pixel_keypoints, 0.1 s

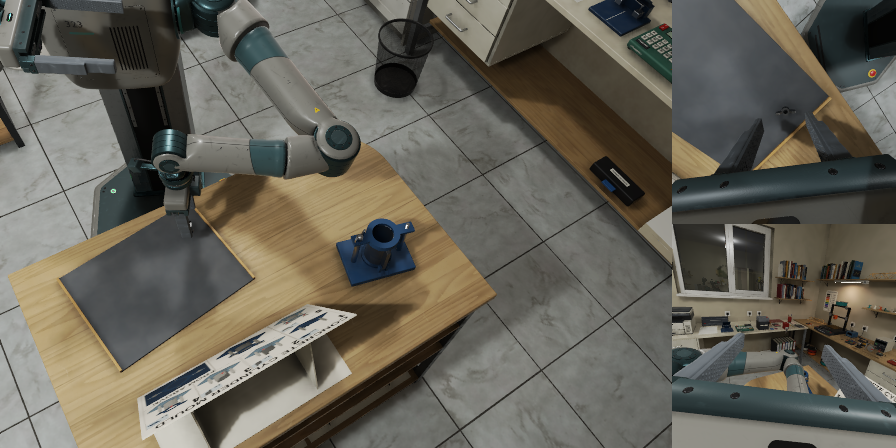R -380 -320 960, 98 1 19, 8 89 -46, 128. L -353 -12 1351, -9 52 85, -4 -86 51, 69. Base. Camera 2052, 10 -51 -85

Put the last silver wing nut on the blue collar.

R201210500281171500272267500 L343449501352468501349515501 B500500500
